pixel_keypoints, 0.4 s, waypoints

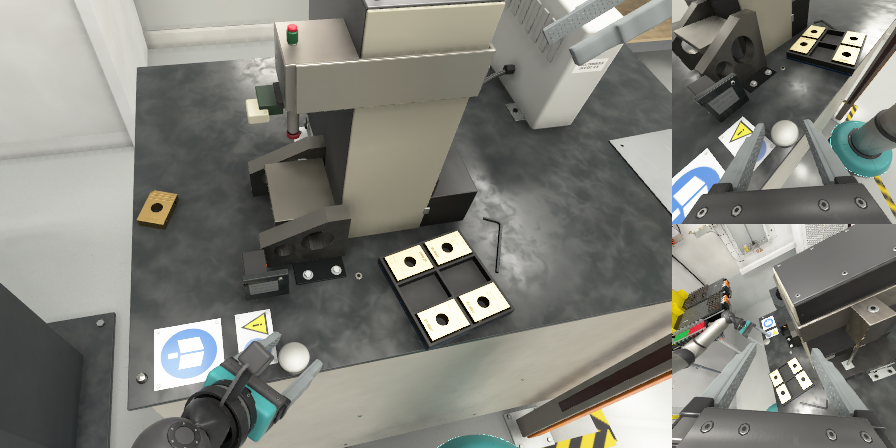R 230 -181 453, -82 44 38, 10 -54 84, 80. L -57 173 608, 38 -14 91, 83 48 -27, 56. Camera 623, 7 -57 -82

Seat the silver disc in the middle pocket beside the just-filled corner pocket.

R862122500 L405760506480719505433672505
